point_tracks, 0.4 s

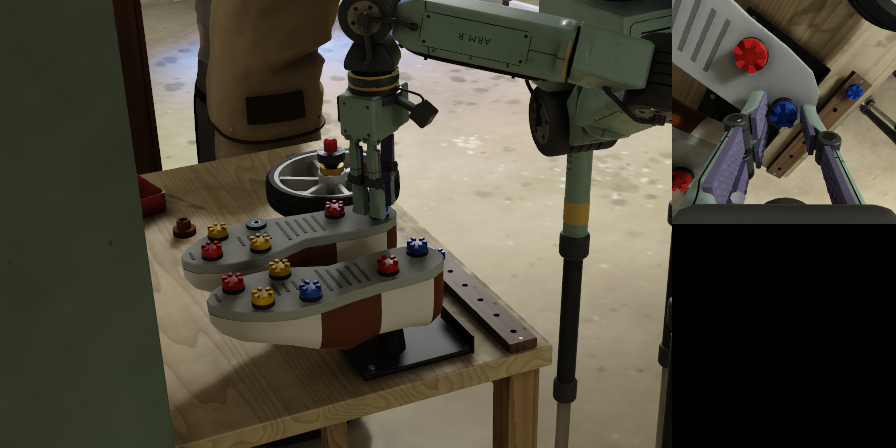R 54 -35 1451, 5 90 43, 56 -38 74, 30. Base. Camera 756, -5 -90 -44
0: (373.7, 108.1, 1.399)
1: (366.6, 202.9, 1.432)
2: (387.2, 188.6, 1.469)
base: (0.000, 0.000, 0.000)

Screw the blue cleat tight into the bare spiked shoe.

0: (373.4, 108.0, 1.399)
1: (370.1, 201.4, 1.435)
2: (383.4, 189.8, 1.466)
